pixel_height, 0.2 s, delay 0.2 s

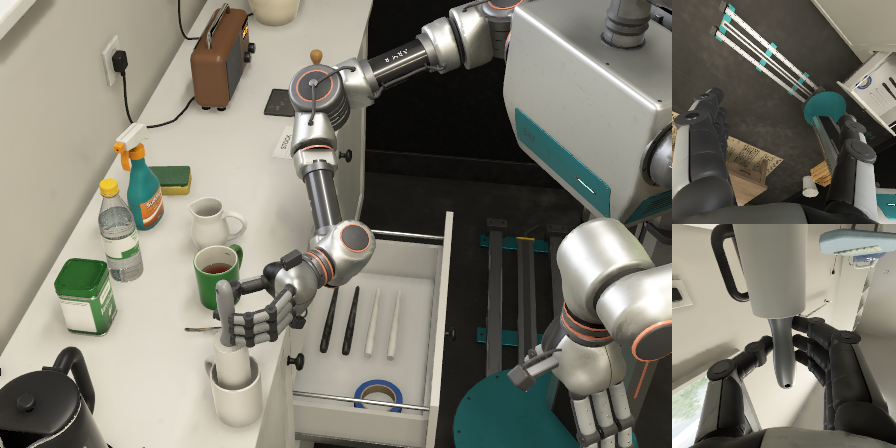R -155 939 886, -74 0 -67, 67 0 -74, 18, tips 0 -20 145, 23 16 146, 0 16 147, -23 18 147. L 261 812 617, 0 100 0, -43 0 90, 126, tips 0 76 145, 23 -74 147, 0 -74 147, -23 -74 147. Base. Camera 1625, 0 65 76, 100 0 0

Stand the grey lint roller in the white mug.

R234344631500500500485t500527486i500486494m500485494r500482493 L564414813
